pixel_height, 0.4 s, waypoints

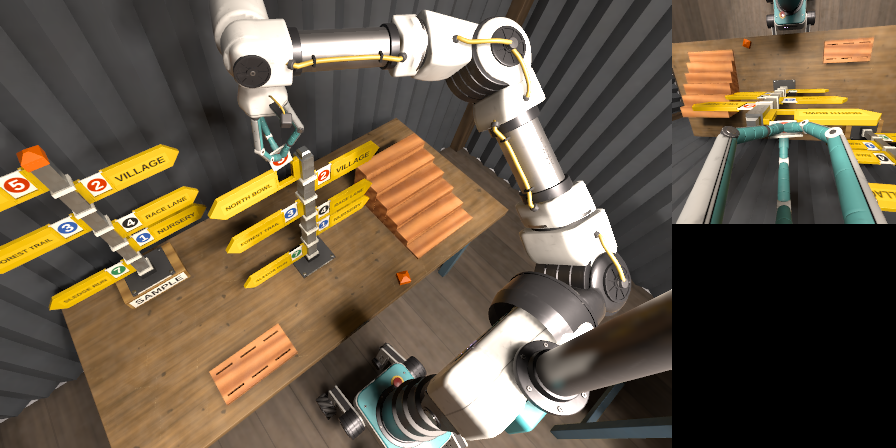R -104 546 521, 7 99 11, -99 8 -9, 0, tips 0 -5 199, 5 2 199, -8 4 199. Base. Camera 1104, 3 84 53, 100 -3 0

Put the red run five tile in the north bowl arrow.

R281155548492500511506t500512496i486493493m516489492 B500500500
